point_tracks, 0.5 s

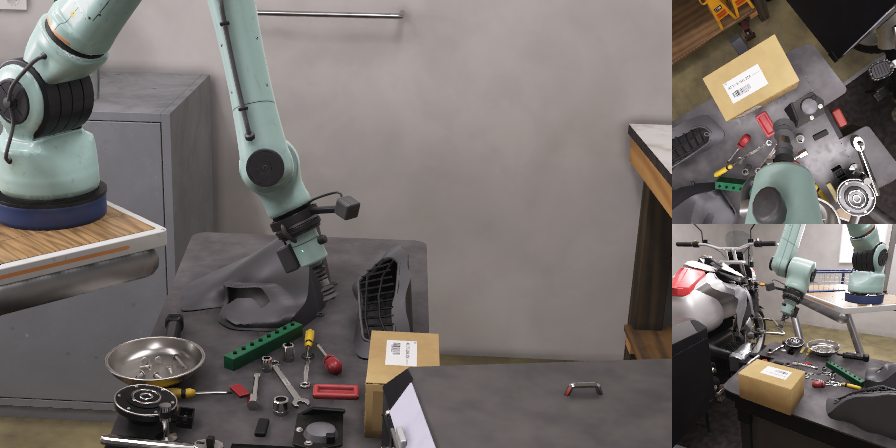R -6 100 1438, 42 90 8, -36 24 -90, 40. Camera 735, 2 -95 -32
0: (293.5, 216.6, 1.429)
1: (338.3, 289.4, 1.465)
2: (322.4, 302.8, 1.411)

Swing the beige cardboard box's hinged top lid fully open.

0: (352.0, 245.2, 1.451)
1: (381.3, 317.3, 1.502)
2: (368.4, 333.4, 1.449)
